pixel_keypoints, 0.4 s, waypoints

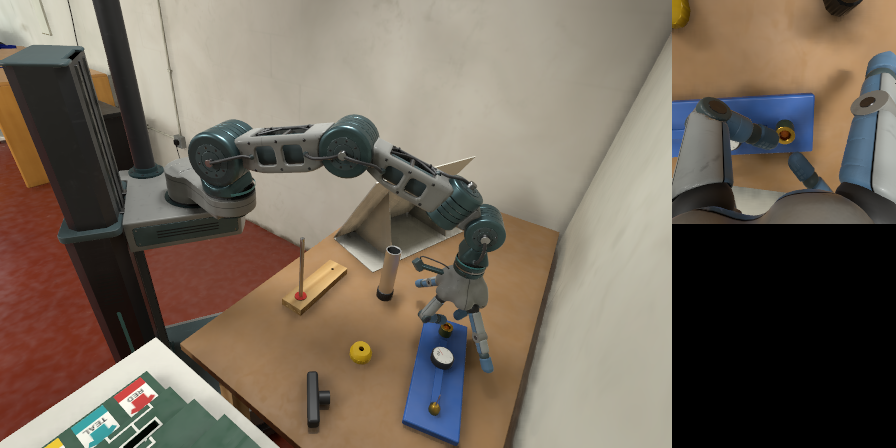R 252 226 772, -8 84 54, 93 -12 34, 22, tips 0 -21 128, 123 0 139, 0 20 128, -123 0 139. Base. Camera 1372, 8 -84 -54

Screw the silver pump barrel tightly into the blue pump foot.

R629572476604638476622631480t500499500i500500499m500501500r500500500 B500500500
